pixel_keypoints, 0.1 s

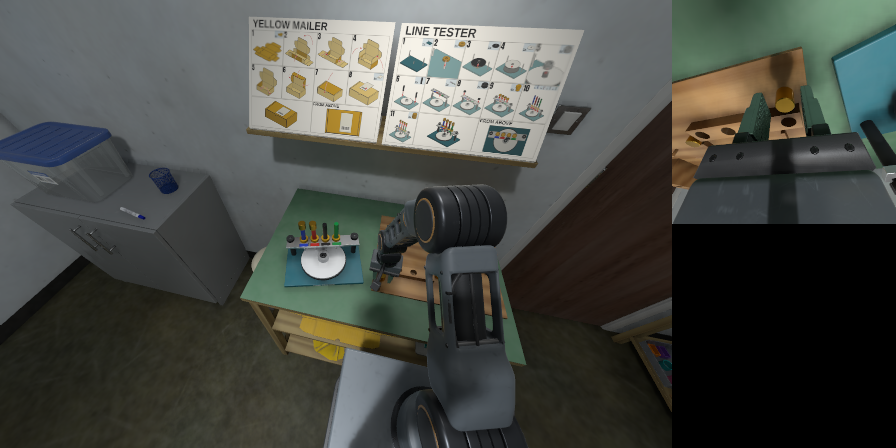R 162 177 817, 0 67 74, -96 -21 20, 39. Base. Camera 774, 0 -67 -74

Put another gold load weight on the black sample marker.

R550549516 B500500500
